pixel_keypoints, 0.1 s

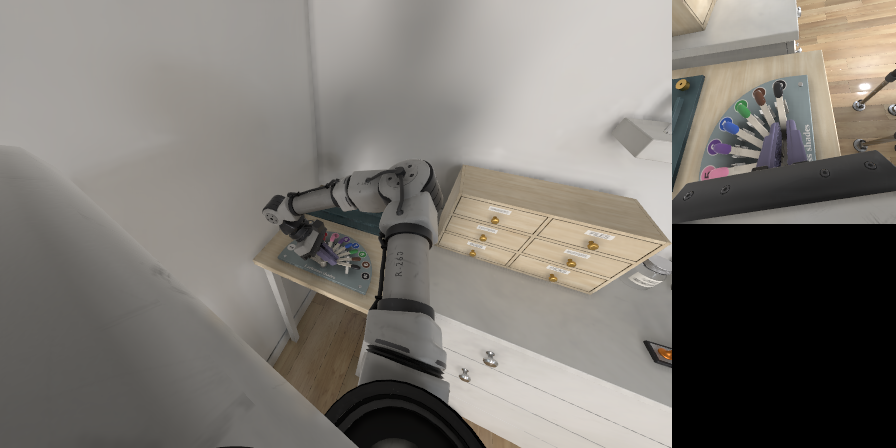R -9 108 690, 66 65 36, -28 67 -69, 9. Camera 1417, 0 -72 -70

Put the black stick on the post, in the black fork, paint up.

R469514499499542507494559492
